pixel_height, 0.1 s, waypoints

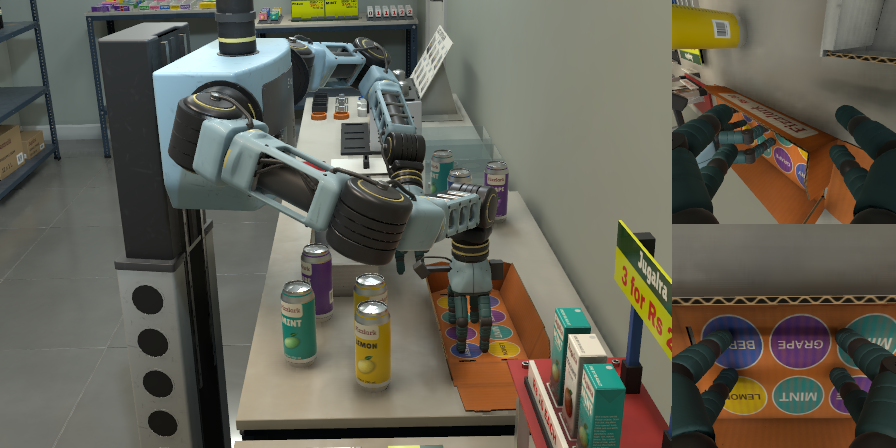R 199 682 1249, 0 100 0, -1 0 100, 80, tips 19 -48 132, 19 48 131, -19 48 131, -19 -48 132. L 119 615 1405, 1 70 -72, -1 72 70, 80, tips 19 48 131, 19 -48 131, -19 -48 131, -19 48 131. Base. Camera 699, -1 36 93, 100 3 0

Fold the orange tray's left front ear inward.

R466335006500500500486t501504501i500495501m500498500r500501499 L411254084503500501499t500500500i500500500m500501500r500500501 B500500500
